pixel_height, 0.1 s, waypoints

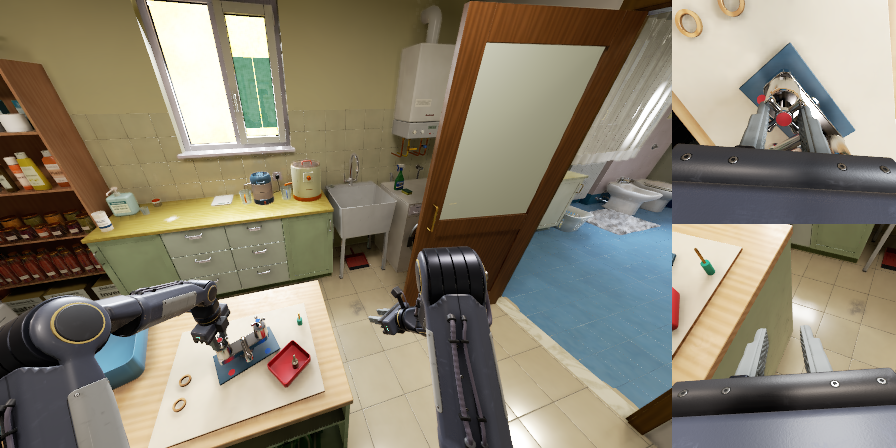R 143 682 523, -51 64 57, 75 0 67, 34. L -376 694 436, -1 100 1, 16 -1 99, 30. Base. Camera 823, 0 50 86, 100 0 0

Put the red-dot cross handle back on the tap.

R375314140500501500500 L221344108499500499470 B500500500
